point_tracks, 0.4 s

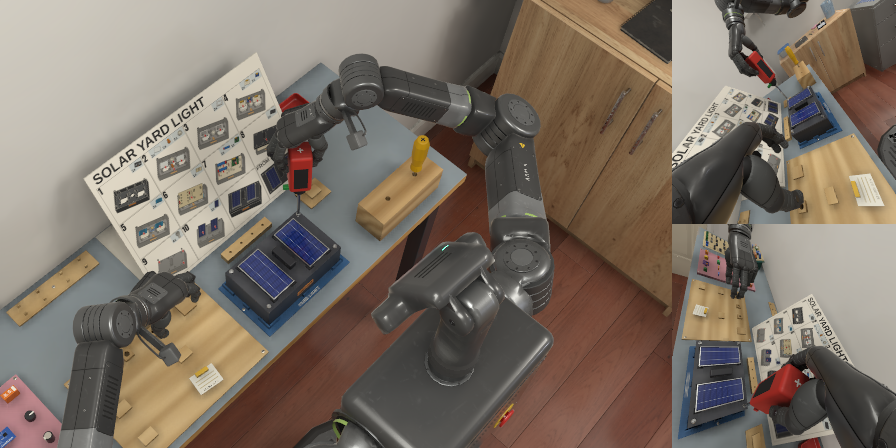R -69 -112 1544, -5 53 85, -99 8 -10, 35, tips 14 20 124, 23 70 125, 6 70 125, -10 43 56, -22 41 51. L -276 155 1467, 0 40 92, -52 78 -34, 64, tips 15 -7 125, 24 -86 126, 7 -87 125, -10 -40 66, -22 -39 60. Base. Camera 2347, 6 -50 -86
0: (297.8, 120.7, 1.442)
1: (312.3, 160.8, 1.547)
2: (282.2, 163.0, 1.541)
3: (0.014, 0.020, 0.124)
4: (0.023, 0.070, 0.125)
5: (0.006, 0.070, 0.125)
6: (-0.010, 0.043, 0.056)
7: (-0.022, 0.041, 0.051)
10: (163.1, 289.9, 1.357)
11: (162.0, 332.2, 1.453)
12: (190.2, 292.7, 1.481)
13: (0.015, -0.007, 0.125)
14: (0.024, -0.086, 0.126)
15: (0.007, -0.087, 0.125)
16: (-0.010, -0.040, 0.066)
17: (-0.022, -0.039, 0.060)
base: (0.000, 0.000, 0.000)

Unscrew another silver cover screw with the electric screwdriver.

0: (325.2, 133.1, 1.402)
1: (333.5, 172.6, 1.508)
2: (311.5, 176.4, 1.501)
3: (0.019, 0.066, 0.103)
4: (0.021, 0.045, 0.116)
5: (0.005, 0.047, 0.115)
10: (163.0, 289.9, 1.356)
11: (162.0, 332.3, 1.452)
12: (190.3, 292.6, 1.481)
13: (0.015, -0.008, 0.125)
14: (0.024, -0.085, 0.126)
17: (-0.021, -0.039, 0.059)
